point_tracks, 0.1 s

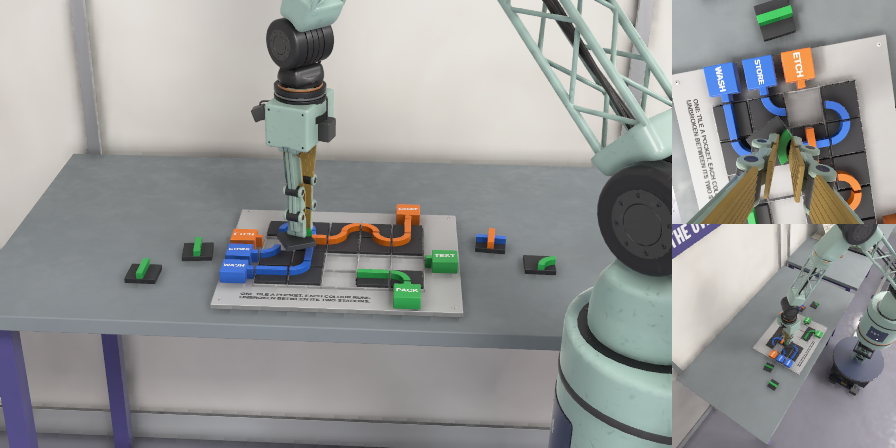R -65 -6 1867, -2 89 46, 38 -42 82, 16. Base. Camera 926, 0 -89 -45
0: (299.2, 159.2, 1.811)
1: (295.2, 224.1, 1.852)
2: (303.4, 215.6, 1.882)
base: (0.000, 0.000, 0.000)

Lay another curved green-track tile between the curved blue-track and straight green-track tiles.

0: (315.0, 165.0, 1.788)
1: (312.6, 228.8, 1.835)
2: (318.6, 224.4, 1.850)
